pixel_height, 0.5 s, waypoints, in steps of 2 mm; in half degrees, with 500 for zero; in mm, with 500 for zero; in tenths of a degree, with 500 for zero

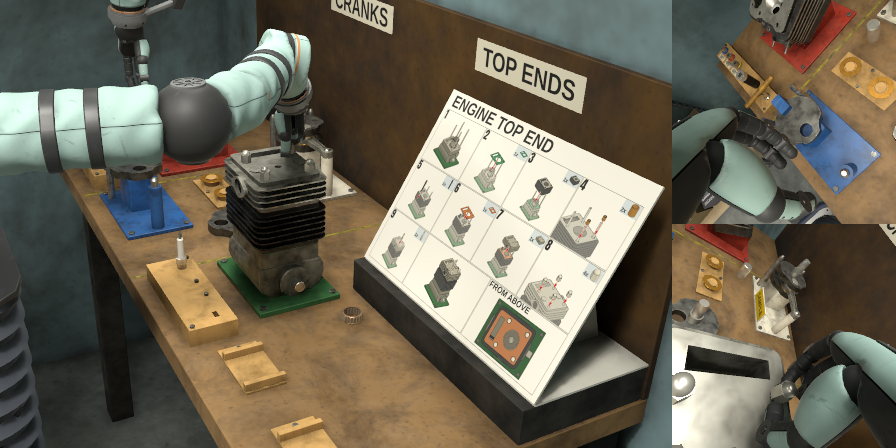R -63 484 1242, 0 100 -2, 19 2 98, 9, tips 14 24 91, 15 55 92, 6 37 61. L -329 430 1402, 19 91 -38, 42 -42 -80, 32, tips 13 -16 105, 20 -61 105, 5 -62 105. Base. Camera 1477, 1 44 90, 100 -2 0

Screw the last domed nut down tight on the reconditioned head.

R290153496501430501494t500503498i501493498m500499501 L141087523500500500501t500500500i500500500m500500500 B500500500
